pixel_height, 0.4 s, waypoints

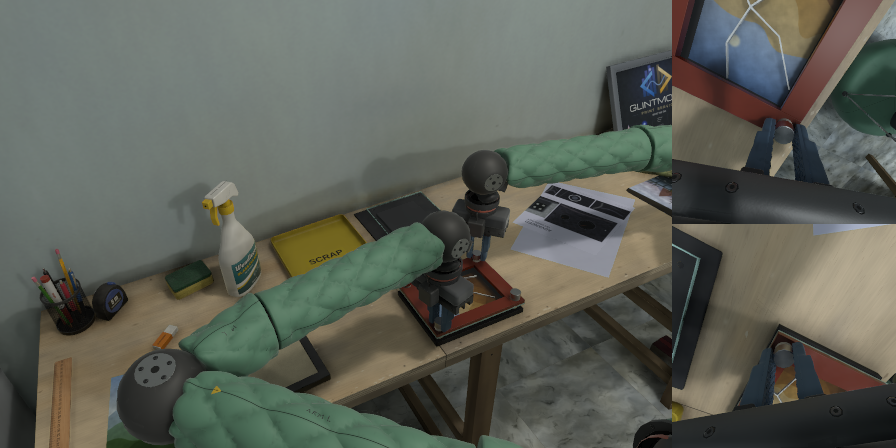R 244 789 909, 0 100 0, 89 0 -45, 20. L 133 788 718, 0 100 0, 62 0 -78, 20. Camera 844, -5 60 80, 100 9 0

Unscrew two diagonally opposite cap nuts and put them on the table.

R476252055500395500480 L439320055500395500480
